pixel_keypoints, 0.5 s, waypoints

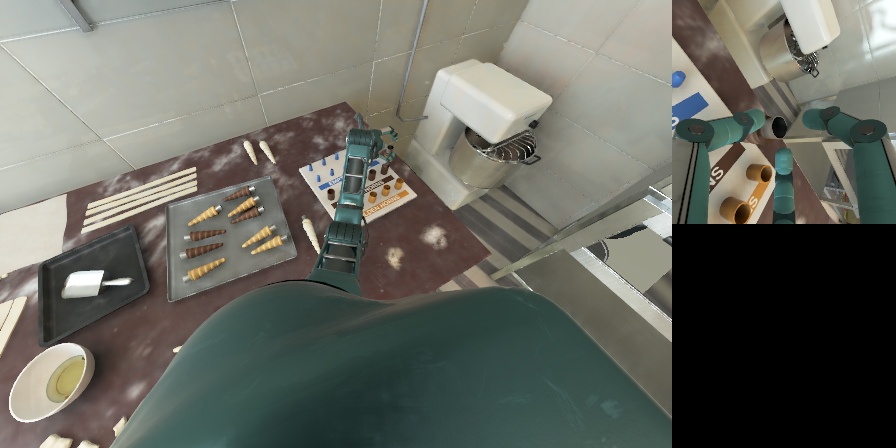R 184 -271 783, 73 -17 66, 68 28 -68, 41, tips 0 -29 152, 25 14 152, -25 15 153. Base. Camera 1472, 0 -50 -86

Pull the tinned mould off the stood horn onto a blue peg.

R531380505544381509562384500t500500501i500501501m500500500 B500500500
